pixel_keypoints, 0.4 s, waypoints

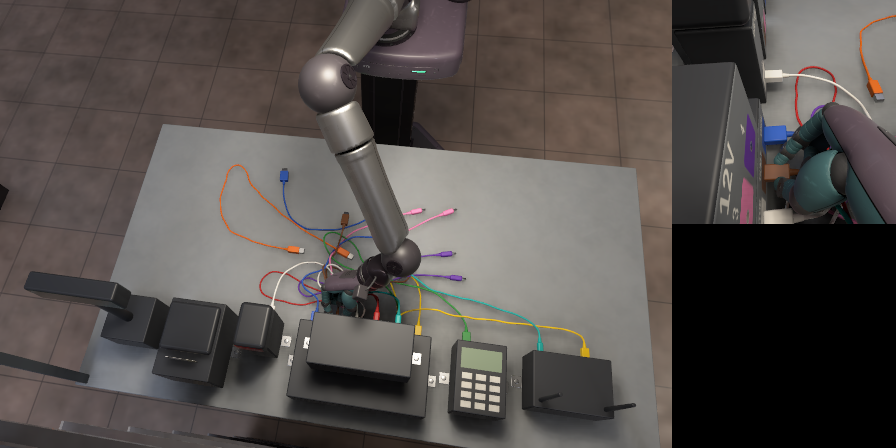R -1 205 1122, -11 85 52, -85 -35 40, 2, tips 7 34 123, 16 57 126, 7 45 63, -10 43 56, -22 41 51. Base. Camera 1950, -7 -40 -91

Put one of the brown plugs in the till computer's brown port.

R504573500505643498492633502t502491501i499510500m500500501r500500501l501500501 B500500500
